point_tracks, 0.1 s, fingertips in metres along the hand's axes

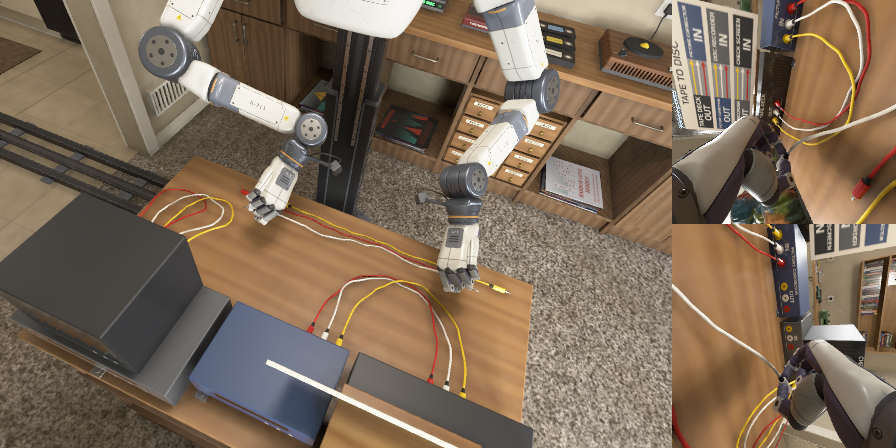R -183 -29 864, -71 41 57, -2 80 -60, 2, tips 17 34 106, 19 57 108, 7 45 62, -10 42 56, -22 41 51. L 270 131 802, 44 79 43, 59 -61 53, 2, tips 17 -34 106, 18 -57 108, 7 -45 63, -10 -43 56, -22 -42 51. Camera 1572, 10 -60 -79
0: (288.5, 185.9, 0.795)
1: (255.4, 206.7, 0.870)
2: (254.0, 214.1, 0.857)
3 thumb: (0.017, 0.034, 0.106)
4 index: (0.019, 0.057, 0.108)
5 middle: (0.007, 0.045, 0.062)
6 ring: (-0.010, 0.042, 0.056)
7 little: (-0.022, 0.041, 0.051)
10: (444.8, 241.1, 0.750)
11: (464.5, 281.3, 0.807)
12: (460.4, 288.4, 0.796)
13 thumb: (0.017, -0.034, 0.106)
14 index: (0.018, -0.057, 0.108)
15 middle: (0.007, -0.045, 0.063)
16 ring: (-0.010, -0.043, 0.056)
17 little: (-0.022, -0.042, 0.051)

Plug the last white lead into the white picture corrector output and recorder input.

0: (286.3, 177.9, 0.769)
1: (249.1, 203.4, 0.833)
2: (249.2, 210.6, 0.821)
3 thumb: (0.018, 0.041, 0.103)
4 index: (0.020, 0.050, 0.104)
6 ring: (-0.011, 0.042, 0.056)
7 little: (-0.021, 0.041, 0.052)
10: (426.5, 228.2, 0.727)
11: (448.3, 275.4, 0.772)
12: (442.6, 281.2, 0.763)
13 thumb: (0.018, -0.041, 0.103)
14 index: (0.020, -0.050, 0.105)
16 ring: (-0.011, -0.043, 0.055)
17 little: (-0.021, -0.042, 0.051)
